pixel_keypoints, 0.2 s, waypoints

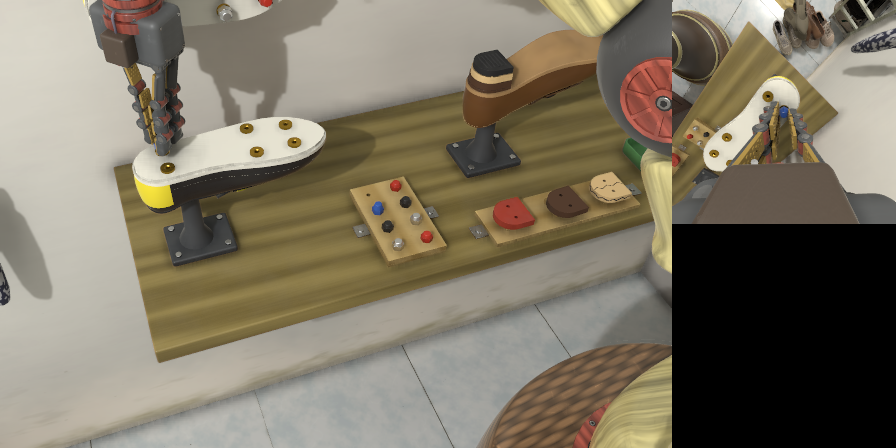R -226 -119 922, -2 69 72, -91 -32 28, 14. Camera 787, 1 -69 -72

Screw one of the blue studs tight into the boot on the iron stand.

R308242501333369500317356502
